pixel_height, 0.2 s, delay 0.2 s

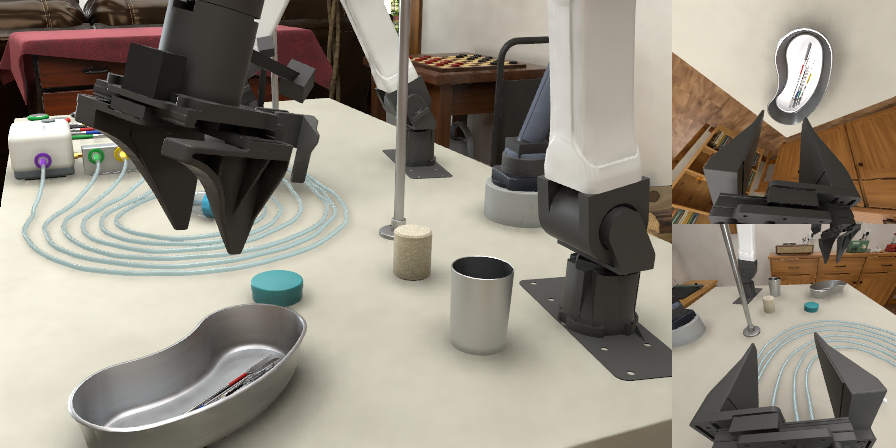R -64 202 950, 34 16 -93, -91 -18 -37, 75. L -90 170 487, -26 96 -14, 81 14 -56, 50. Camera 303, 0 33 94, 100 0 0

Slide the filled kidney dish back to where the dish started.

R287133101500500500500 L205227130503502503500
